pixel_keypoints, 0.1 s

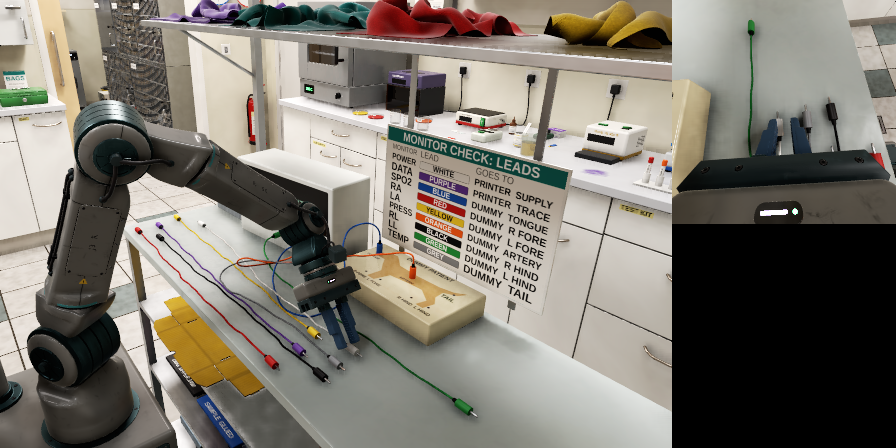R 19 207 894, 37 92 -12, -78 24 -57, 19. Base. Camera 1437, 1 -92 -40

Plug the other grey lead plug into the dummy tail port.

R471578486507665475489677475 B500500500
